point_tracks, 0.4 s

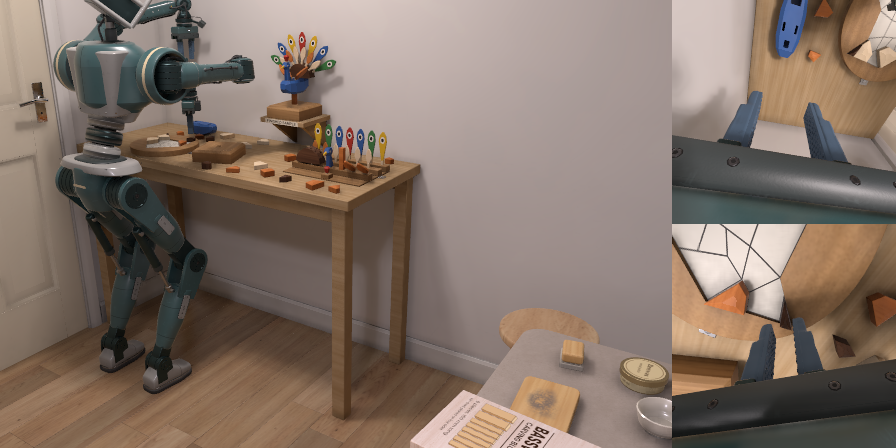R -570 -369 2572, 0 93 36, -14 -35 93, 20. L -619 -693 2711, 0 94 35, -56 29 -78, 45. Base. Camera 643, 0 -93 -36
0: (187.5, 98.5, 2.529)
1: (189.6, 130.2, 2.554)
2: (190.3, 128.0, 2.590)
10: (183.5, 25.5, 2.669)
11: (179.9, 56.4, 2.686)
12: (191.5, 55.0, 2.736)
base: (0.000, 0.000, 0.000)

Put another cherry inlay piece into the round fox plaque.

0: (187.0, 92.5, 2.521)
1: (189.2, 124.3, 2.546)
2: (189.8, 122.2, 2.582)
base: (0.000, 0.000, -0.001)
